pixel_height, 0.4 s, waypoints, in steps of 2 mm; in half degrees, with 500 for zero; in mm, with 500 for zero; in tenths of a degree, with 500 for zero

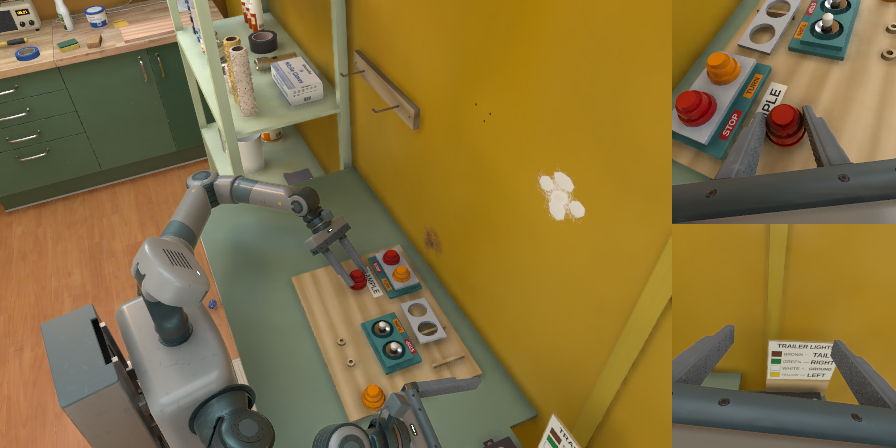R 204 834 425, 91 29 29, 29 5 -96, 128. L -3 1171 1046, 54 68 -50, -68 0 -74, 49. Base. Camera 2064, -4 68 73, 100 5 0

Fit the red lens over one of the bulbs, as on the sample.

R491421615 L358271464501503499492 B500500500
